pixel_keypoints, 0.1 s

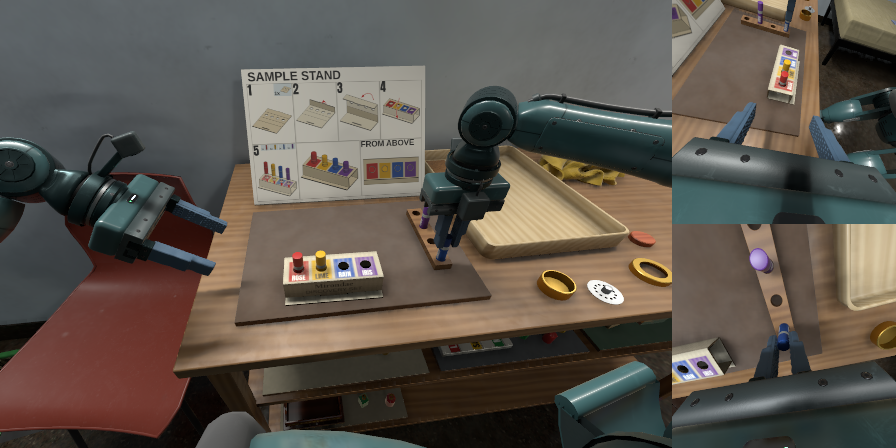R 191 26 490, 1 77 64, 100 -7 7, 16. L -178 29 407, 80 41 44, 11 62 -77, 75. Base. Head -18 40. Camera 409, 0 -77 -64

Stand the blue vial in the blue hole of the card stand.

R630426491601518492618516492 L280474500 B500500500 E501500
